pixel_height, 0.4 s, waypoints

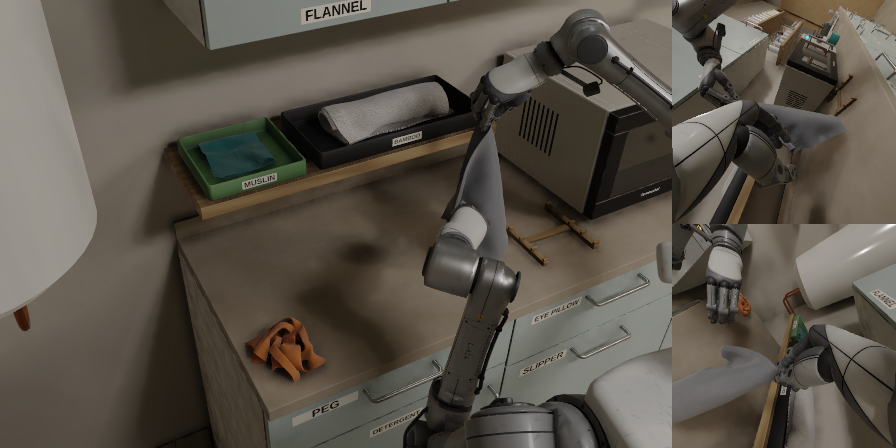R 284 643 1172, -25 89 39, -92 -9 -39, 0, tips 19 52 134, 27 59 137, 7 52 136, -12 51 132. L 215 804 1005, -16 73 67, -60 46 -65, 36, tips 15 -26 134, 25 -78 135, 6 -78 135, -11 -79 132. Base. Camera 996, 0 61 80, 100 1 0

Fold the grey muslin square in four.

R494119351513481502500t505538478i492473487m498487492r500500500 L464246179504508519501t500502500i500501500m500499500r500499500 B500500500
